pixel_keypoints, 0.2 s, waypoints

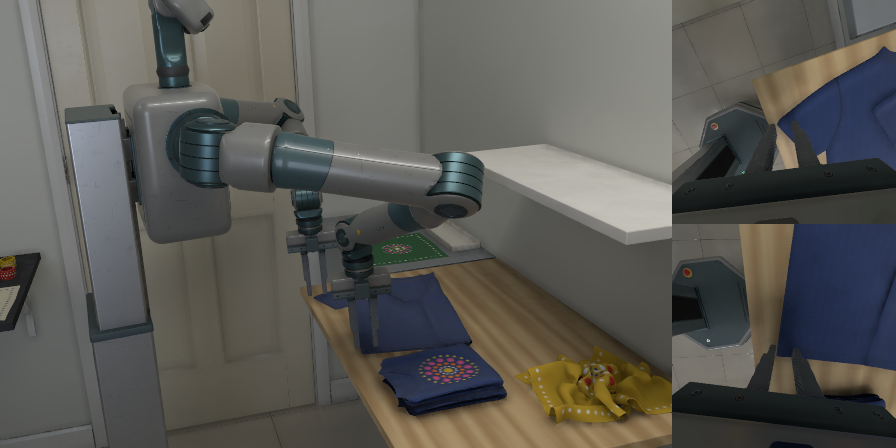R 67 263 1600, 10 95 31, 99 -12 4, 30. L -50 174 1898, 10 95 31, 99 -12 5, 28. Base. Camera 764, -5 -95 -30

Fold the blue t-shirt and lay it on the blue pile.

R524608502518683503540679502 L476539502 B500500500
